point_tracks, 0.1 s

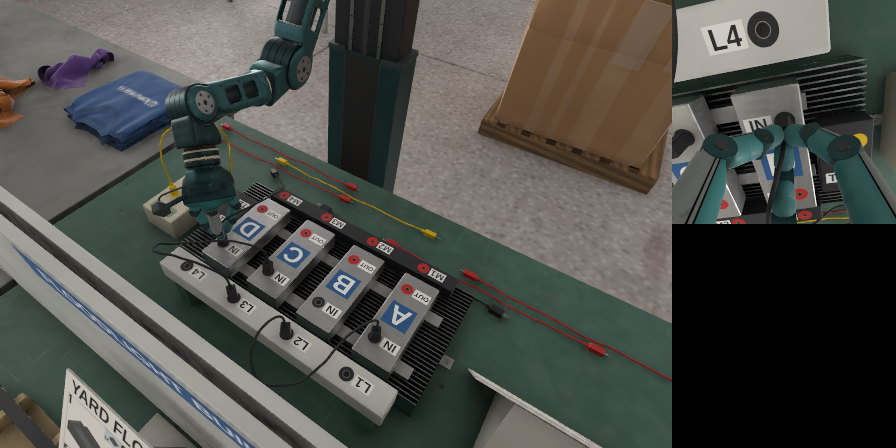R -228 11 823, -3 68 74, -26 -72 65, 4, tips 0 -9 153, 8 5 153, -11 6 154. Base. Camera 769, 3 -67 -74
0: (206.6, 183.1, 0.734)
1: (219.2, 233.1, 0.815)
2: (218.2, 224.3, 0.830)
3: (0.000, -0.009, 0.153)
4: (0.008, 0.005, 0.153)
5: (-0.011, 0.006, 0.154)
base: (0.000, 0.000, 0.000)

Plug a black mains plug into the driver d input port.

0: (206.7, 184.7, 0.736)
1: (219.6, 236.0, 0.814)
2: (218.2, 223.7, 0.835)
3: (0.000, -0.021, 0.152)
4: (0.018, 0.011, 0.152)
5: (-0.018, 0.010, 0.152)
